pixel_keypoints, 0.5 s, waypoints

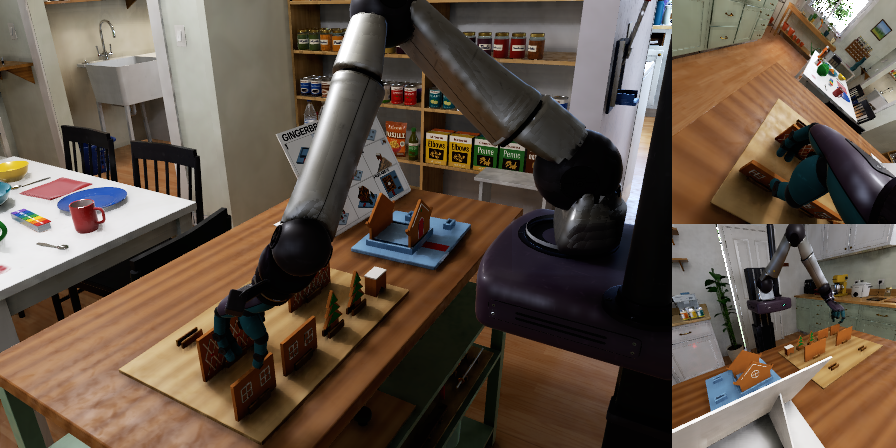R -139 200 845, 4 91 42, -84 -19 51, 32, tips 15 23 124, 24 70 126, 6 71 125, -10 40 66, -22 39 59. Base. Camera 629, -4 -91 -41

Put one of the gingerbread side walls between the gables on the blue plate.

R400596498420705499397690496t500500500i500500500m500500500r500499499l500500500 B500500500
